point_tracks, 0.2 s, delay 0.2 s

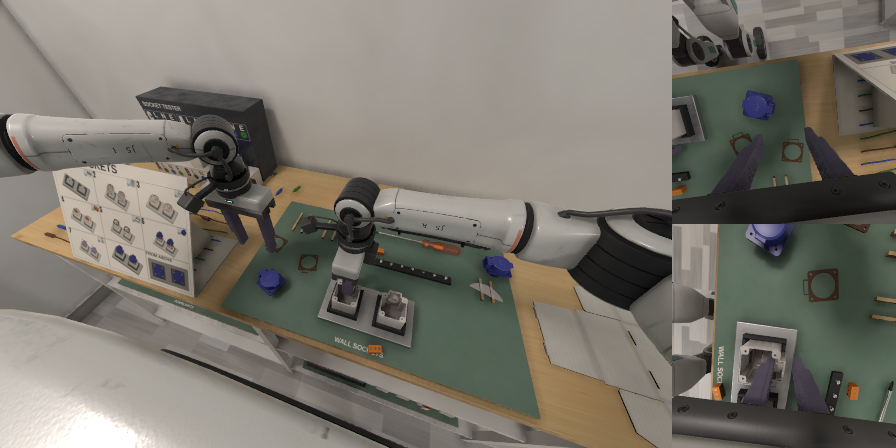R 34 142 535, 0 68 74, 31 -70 64, 29. L -191 43 543, 0 68 74, -95 -22 20, 68. Base. Camera 544, 0 -68 -74
0: (352.1, 253.6, 0.447)
1: (346.4, 291.7, 0.519)
2: (352.0, 273.8, 0.551)
10: (241.0, 204.3, 0.455)
11: (240.5, 236.6, 0.552)
12: (272.5, 245.3, 0.534)
base: (0.000, 0.000, 0.000)

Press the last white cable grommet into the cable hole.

0: (351.8, 254.8, 0.443)
1: (346.4, 291.9, 0.518)
2: (351.4, 275.8, 0.546)
